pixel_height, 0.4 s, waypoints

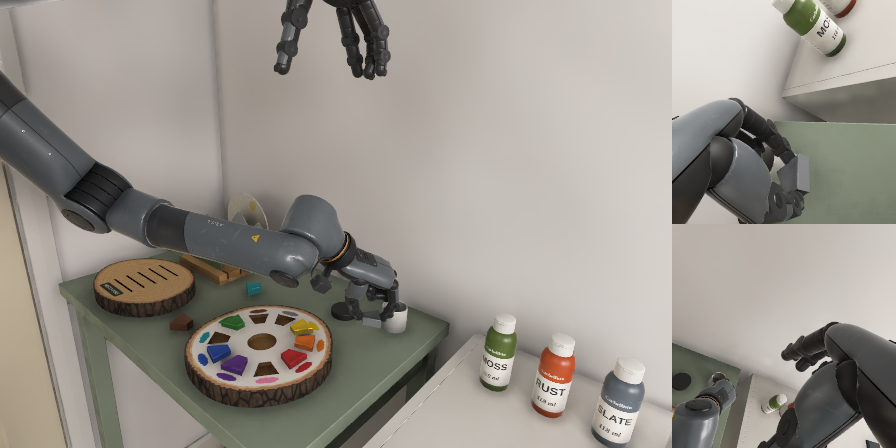R -13 -14 565, 0 100 0, 83 0 55, 96, tips 17 -13 122, 29 106 123, 6 107 125, -18 107 121. L 75 391 659, 1 96 29, -98 7 -17, 14, tips 15 -25 123, 25 -66 125, 6 -44 69, -13 -40 61. Camera 453, 1 33 95, 100 -3 0

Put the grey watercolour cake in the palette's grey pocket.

R325064467500500500500t500500500 L339303073502454497487t503489498i499512497m500500496r500499496
